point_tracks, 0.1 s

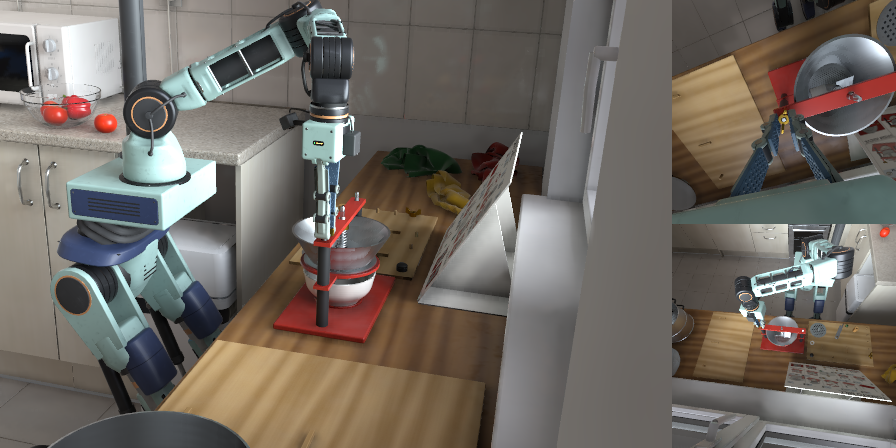R -18 0 1326, -4 94 34, 32 -31 90, 17. Base. Camera 663, 3 -94 -34
0: (326.7, 154.9, 1.286)
1: (320.7, 226.4, 1.310)
2: (327.8, 219.8, 1.343)
base: (0.000, 0.000, 0.000)

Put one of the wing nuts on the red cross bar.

0: (325.7, 155.1, 1.286)
1: (317.8, 225.0, 1.317)
2: (328.5, 221.4, 1.337)
